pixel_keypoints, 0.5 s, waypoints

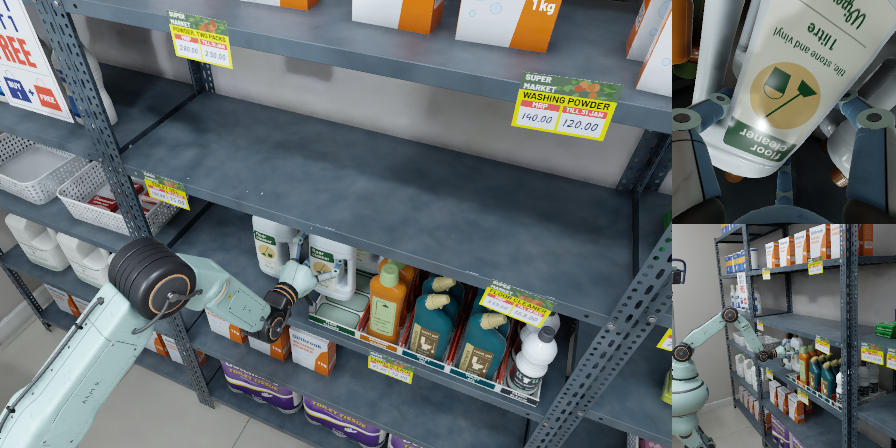R -39 64 1211, 48 -60 64, -88 -34 33, 104, tips 0 -63 146, 50 28 147, -51 30 147. Base. Camera 1071, 0 -72 -69

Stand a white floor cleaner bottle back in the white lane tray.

R481572536523537534487515531t500522500i490481498m498491500 B500500500
